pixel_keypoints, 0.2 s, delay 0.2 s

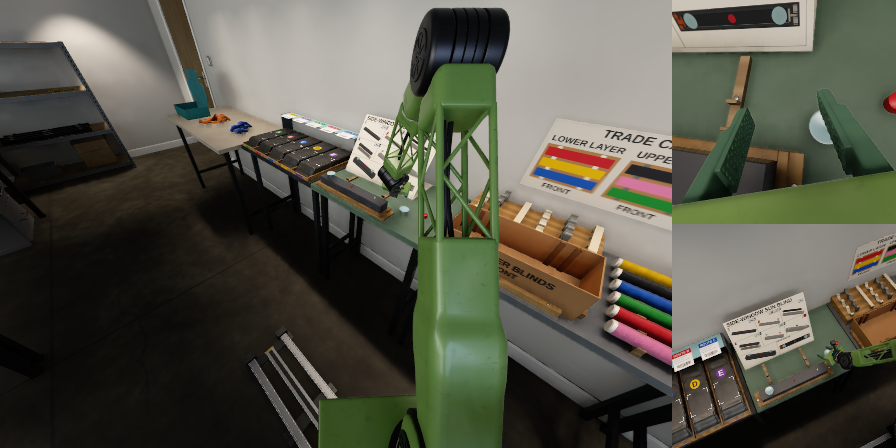R 294 -144 1070, 34 14 93, 88 30 -37, 64. Base. Camera 1558, 0 -77 -63

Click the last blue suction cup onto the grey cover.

R566457504560462504577470502 B500500500
